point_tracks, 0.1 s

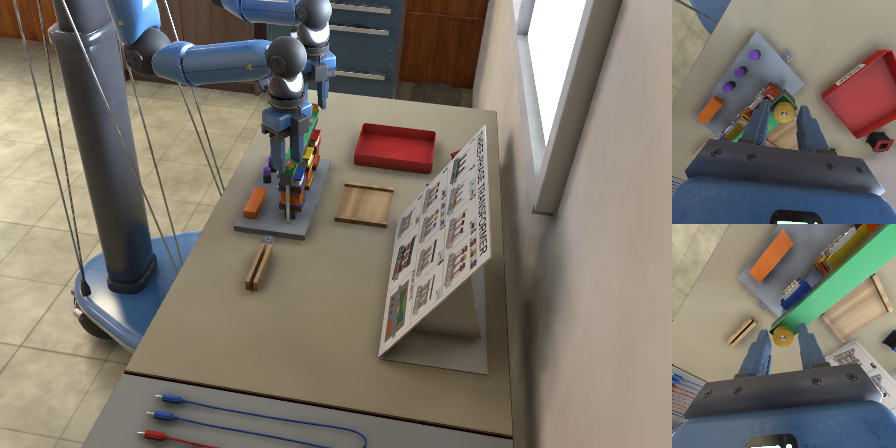R -99 -131 1335, -3 79 61, 68 -43 59, 39. L -56 -283 1535, -4 80 60, 90 -23 36, 39. Base. Camera 1672, 4 -79 -61
0: (286.1, 106.7, 1.261)
1: (276.4, 164.7, 1.317)
2: (297.1, 154.0, 1.352)
10: (312.2, 54.9, 1.463)
11: (322.7, 101.2, 1.546)
12: (299.8, 105.4, 1.524)
base: (0.000, 0.000, 0.000)

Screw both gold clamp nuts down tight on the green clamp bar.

0: (286.1, 107.1, 1.261)
1: (282.3, 167.1, 1.311)
2: (290.8, 152.3, 1.357)
10: (312.2, 55.1, 1.463)
11: (318.8, 99.0, 1.555)
12: (303.8, 107.9, 1.516)
